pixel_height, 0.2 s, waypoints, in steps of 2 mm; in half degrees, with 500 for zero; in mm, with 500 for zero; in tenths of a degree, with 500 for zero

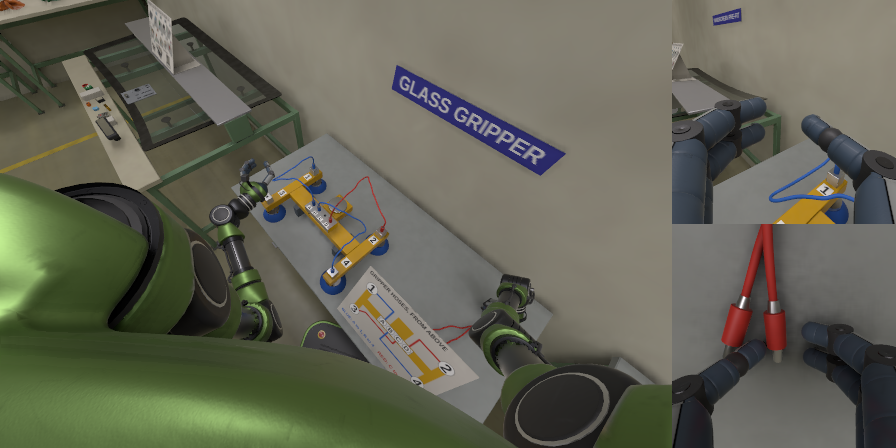R 641 990 128, 0 100 0, -47 0 88, 28, tips 0 -23 145, 12 22 146, -12 22 146. L -278 599 586, 1 -7 100, 100 5 -1, 28, tips 0 23 146, 12 -22 146, -12 -22 147. Base. Camera 1806, 0 87 49, 100 0 0

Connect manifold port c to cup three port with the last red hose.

R488316408500500500501t500500500i500499500m500499500 L258164603500500500501t500500500i500500500m500500500 B500500500
